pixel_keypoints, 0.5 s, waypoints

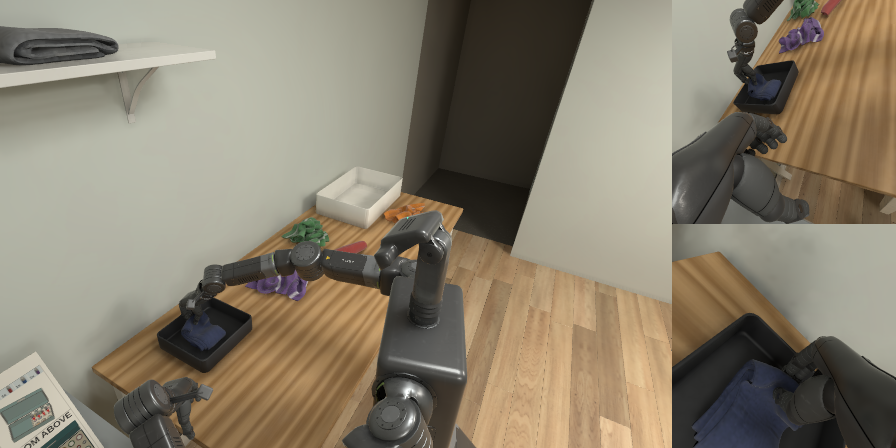R -481 332 1338, 0 87 49, -94 -16 29, 2, tips 17 44 122, 18 63 126, 4 59 126, -13 54 122, -28 55 109. L -326 434 893, 13 84 53, 20 50 -84, 75, tips 15 -2 124, 21 -92 125, 4 -92 125, -13 -92 122, -27 -90 109. Base. Camera 1052, 5 -86 -50

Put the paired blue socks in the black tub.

R352602502361644503357643501t504533480i502472488m501487494r500499499l500500500 L339733500355814497359753503t500500500i500500500m500500500r500500500l499497498 B500500500
